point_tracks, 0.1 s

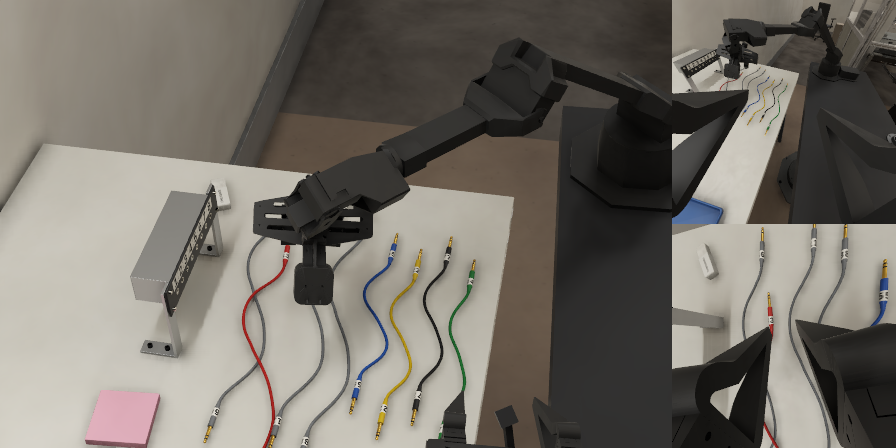R -38 15 1501, -10 23 97, 100 4 9, 24. L 150 170 1031, 0 -44 90, 99 9 4, 66. Camera 1130, -5 -72 -70
0: (313.8, 212.9, 1.384)
1: (290.4, 233.8, 1.499)
2: (323.3, 234.9, 1.503)
10: (516.6, 493.3, 0.923)
11: (544.3, 412.0, 1.033)
12: (451.9, 403.8, 1.029)

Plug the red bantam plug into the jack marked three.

0: (312.6, 214.1, 1.385)
1: (289.0, 235.0, 1.499)
2: (321.9, 236.1, 1.503)
10: (516.5, 493.3, 0.923)
11: (544.0, 412.0, 1.033)
12: (451.6, 403.9, 1.029)
